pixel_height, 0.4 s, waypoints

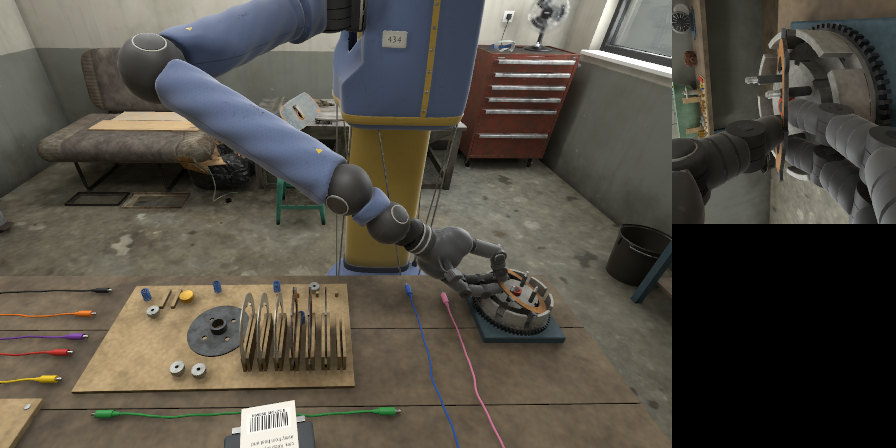R 325 479 510, 87 50 0, -50 87 1, 0, tips 0 -11 177, 15 10 178, -15 10 178. Base. Camera 579, 1 57 82, 100 -1 0

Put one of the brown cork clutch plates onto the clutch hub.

R488278098500500500505t500497499i500502499m500503499 B500500500
